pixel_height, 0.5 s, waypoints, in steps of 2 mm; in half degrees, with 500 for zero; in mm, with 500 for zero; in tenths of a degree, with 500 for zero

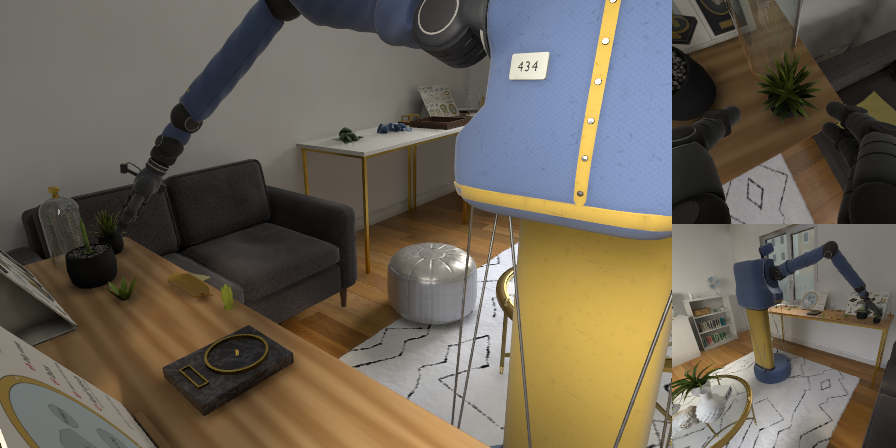R -648 410 1281, -60 79 -15, -25 0 97, 109, tips 0 -68 177, 15 63 178, -15 65 178. Base. Camera 1306, -2 33 94, 100 5 0

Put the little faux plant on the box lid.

R114238422500502501490t500506500i500496500m500496500 B500500500
